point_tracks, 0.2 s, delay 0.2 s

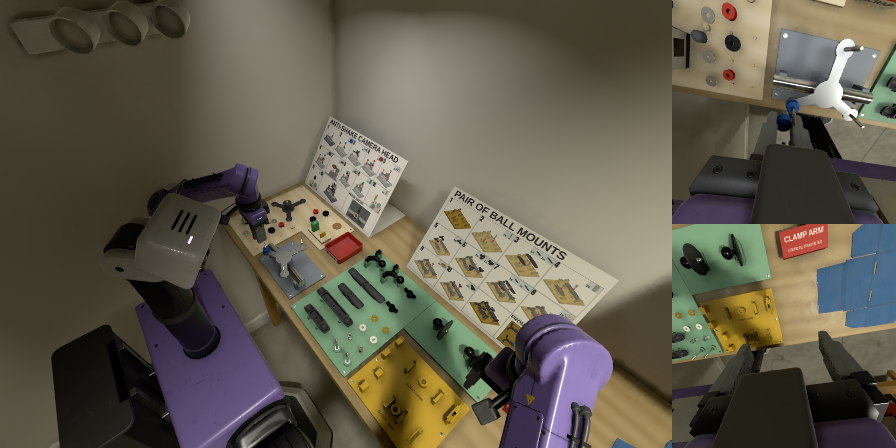R 272 306 514, 2 71 70, 61 55 -57, 94. L -236 35 944, 2 71 71, 61 55 -57, 21. Base. Camera 811, -2 -71 -70
0: (527.9, 380.4, 0.430)
1: (468.5, 377.4, 0.546)
2: (531.1, 438.2, 0.481)
10: (249.6, 205.2, 0.860)
11: (261.4, 238.3, 0.933)
12: (255.1, 230.6, 0.956)
base: (0.000, 0.000, 0.000)

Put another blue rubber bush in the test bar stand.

0: (528.1, 380.6, 0.430)
1: (468.5, 377.5, 0.546)
2: (531.1, 438.3, 0.481)
10: (269.3, 223.2, 0.795)
11: (279.9, 257.1, 0.868)
12: (273.3, 249.2, 0.889)
